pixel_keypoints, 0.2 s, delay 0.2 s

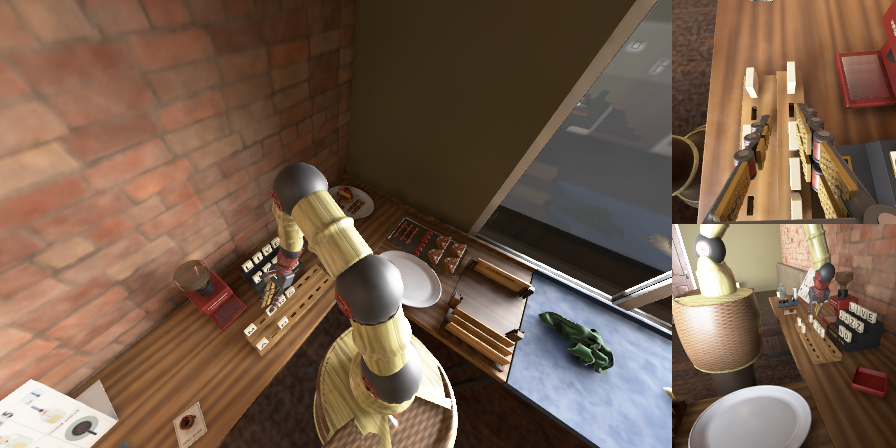R -272 327 912, -39 87 31, -76 -49 42, 29. Base. Camera 1046, 0 -65 -76

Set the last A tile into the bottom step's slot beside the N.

R435620445430661446422648448 B500500500
